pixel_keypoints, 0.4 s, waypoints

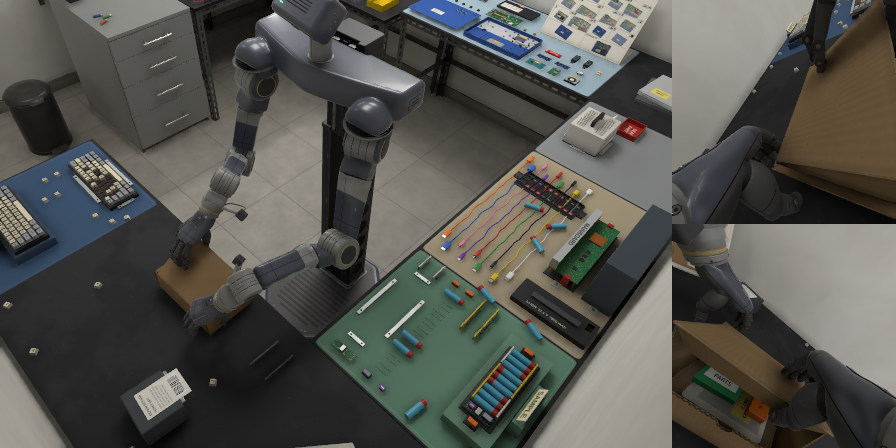R -400 96 1477, -16 76 63, -63 41 -66, 53, tips 15 23 127, 21 91 127, 4 92 126, -13 96 122, -28 97 106. L -343 266 1403, -5 64 77, 100 2 5, 53, tips 15 -12 124, 21 -81 125, 4 -81 125, -12 -82 121, -27 -83 109. Base. Camera 2075, 3 -66 -75

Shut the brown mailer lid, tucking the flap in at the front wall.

R360502502366544494355554508t501507495i500478497m500482498r500477500l500479504 L367609500389644500359644500t500500500m500500500r500500500l500500500 B500500500
